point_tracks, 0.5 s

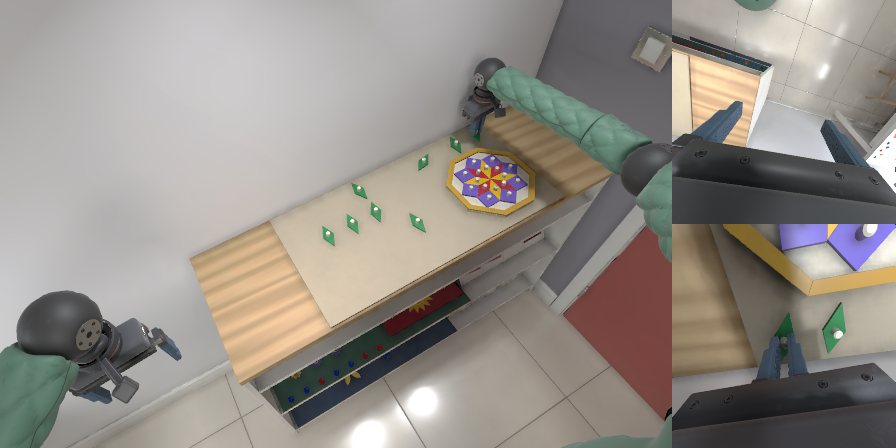R 455 -306 1334, 8 57 81, -84 49 -26, 11. L -321 246 675, 8 58 81, -83 49 -26, 110. Base. Camera 990, -8 -57 -82
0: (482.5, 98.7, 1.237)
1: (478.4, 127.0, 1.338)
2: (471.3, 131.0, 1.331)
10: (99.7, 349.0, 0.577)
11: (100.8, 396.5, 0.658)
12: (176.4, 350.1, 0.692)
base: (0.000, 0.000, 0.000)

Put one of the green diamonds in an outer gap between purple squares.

0: (498.6, 99.5, 1.180)
1: (491.5, 129.8, 1.280)
2: (486.7, 132.5, 1.275)
10: (99.3, 349.4, 0.577)
11: (100.5, 396.9, 0.658)
12: (176.1, 350.4, 0.692)
